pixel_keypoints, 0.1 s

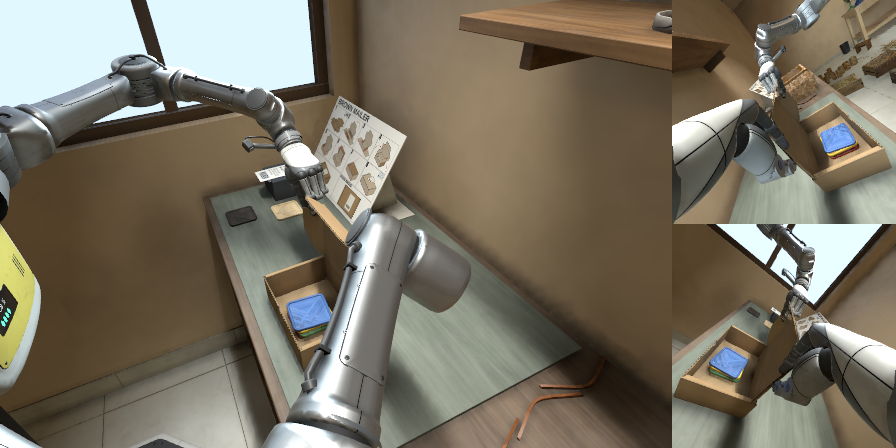R 56 104 682, -3 61 79, -30 -76 58, 5, tips 16 36 134, 17 66 135, 7 47 73, -11 45 65. L -61 -36 893, 21 92 33, -48 -19 85, 10, tips 15 -31 134, 17 -67 136, 7 -47 81, -11 -43 72. Base. Camera 690, -6 -82 -58

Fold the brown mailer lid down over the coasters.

R530530500528598500524575505t499500500i499501500m500500502r500499502 L455403492468477491473479499t501496499i499499499m499500500r500500500
